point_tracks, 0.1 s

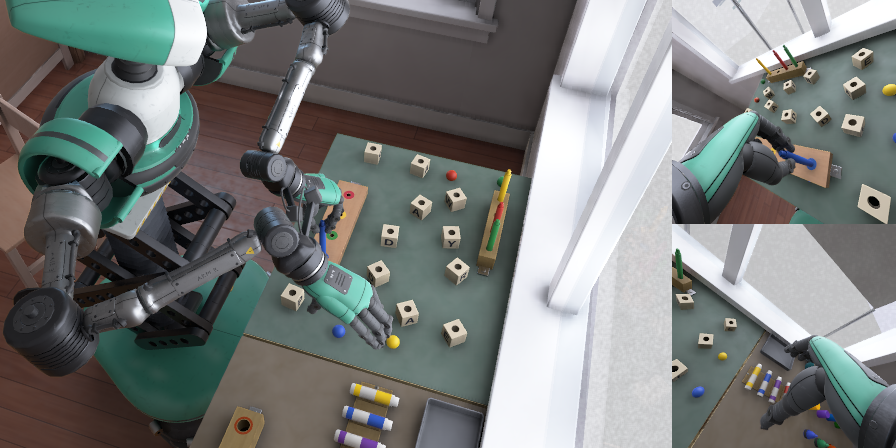R 19 148 1067, -1 63 77, 95 24 -19, 96, tips 15 -12 123, 21 106 124, 4 106 125, -13 107 122, -28 104 102. L -24 3 1324, -1 63 78, -92 29 -25, 7, tips 15 -32 124, 24 -53 126, 7 -54 125, -10 -40 66, -21 -39 60. Base. Camera 1157, 1 -63 -78
0: (349.2, 273.0, 0.974)
1: (312.4, 307.0, 1.078)
2: (382.5, 326.8, 1.056)
3: (0.015, -0.012, 0.123)
4: (0.021, 0.106, 0.124)
5: (0.004, 0.106, 0.125)
6: (-0.013, 0.107, 0.122)
7: (-0.028, 0.104, 0.102)
10: (322.2, 183.4, 1.231)
11: (316.2, 226.7, 1.321)
12: (328.9, 222.7, 1.328)
13: (0.015, -0.032, 0.124)
14: (0.024, -0.053, 0.126)
15: (0.007, -0.054, 0.125)
16: (-0.010, -0.040, 0.066)
17: (-0.021, -0.039, 0.060)
base: (0.000, 0.000, 0.000)

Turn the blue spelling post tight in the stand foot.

0: (349.1, 272.7, 0.974)
1: (312.3, 306.7, 1.078)
2: (382.4, 326.5, 1.056)
10: (322.3, 183.7, 1.231)
11: (317.6, 224.8, 1.325)
12: (327.7, 225.1, 1.324)
13: (0.017, -0.047, 0.119)
14: (0.022, -0.044, 0.122)
15: (0.005, -0.048, 0.122)
16: (-0.010, -0.040, 0.063)
17: (-0.021, -0.039, 0.057)
